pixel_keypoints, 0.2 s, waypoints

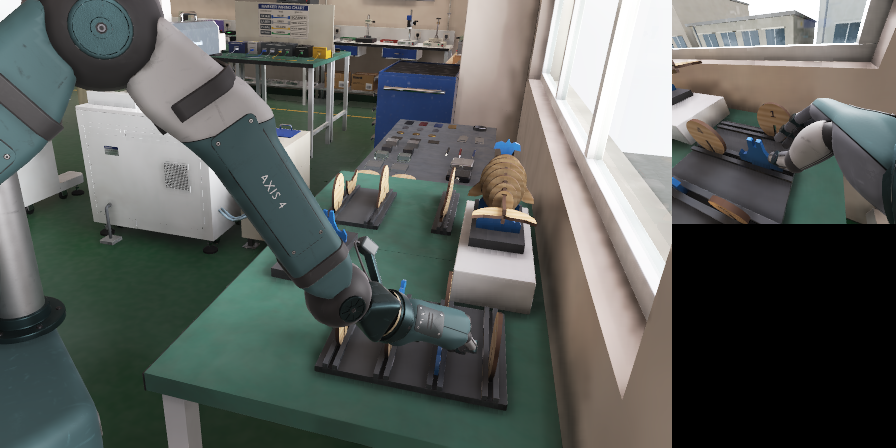R 152 163 763, 18 40 90, 96 13 -25, 17, tips 15 31 125, 21 62 125, 4 63 125. Base. Camera 541, 3 -92 -40

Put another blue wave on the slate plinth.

R603638501589664502618671500t500500500i500501500m500500500 B500500500
